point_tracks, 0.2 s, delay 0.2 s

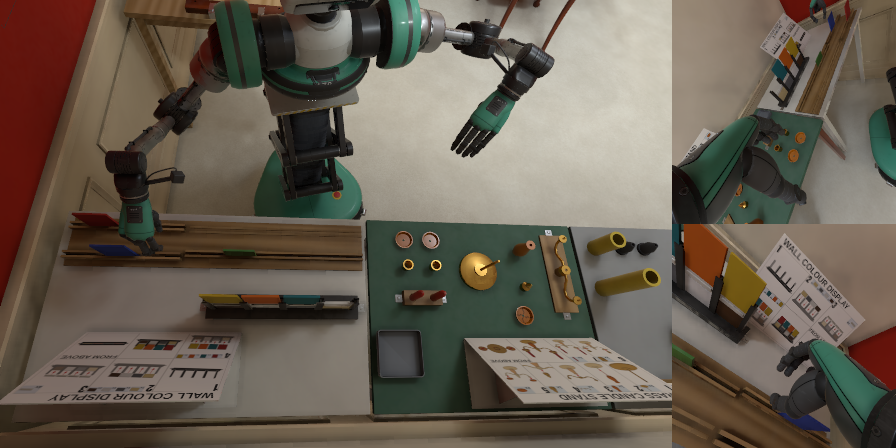R -458 36 925, -12 37 92, 4 93 -37, 33, tips 15 22 125, 24 70 126, 6 71 126, -10 40 66, -21 39 60. L 347 -235 959, -11 35 93, 63 -70 34, 90, tips 15 6 125, 21 -99 125, 4 -99 125, -12 -100 122, -28 -100 105. Base. Camera 1083, 10 -35 -93
0: (138.5, 219.1, 0.815)
1: (157.8, 227.2, 0.935)
2: (154.9, 246.8, 0.915)
3: (0.015, 0.022, 0.125)
4: (0.024, 0.070, 0.126)
5: (0.006, 0.071, 0.126)
6: (-0.010, 0.040, 0.066)
7: (-0.021, 0.039, 0.060)
10: (488.3, 104.9, 0.847)
11: (475.8, 122.0, 0.978)
12: (454.7, 147.4, 0.940)
13: (0.015, 0.006, 0.125)
14: (0.021, -0.099, 0.125)
15: (0.004, -0.099, 0.125)
16: (-0.012, -0.100, 0.122)
17: (-0.028, -0.100, 0.105)
base: (0.000, 0.000, 0.000)

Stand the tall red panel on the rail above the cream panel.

0: (94.8, 203.5, 0.838)
1: (119.7, 212.9, 0.958)
2: (115.8, 231.7, 0.939)
5: (0.007, 0.071, 0.126)
16: (-0.013, -0.100, 0.122)
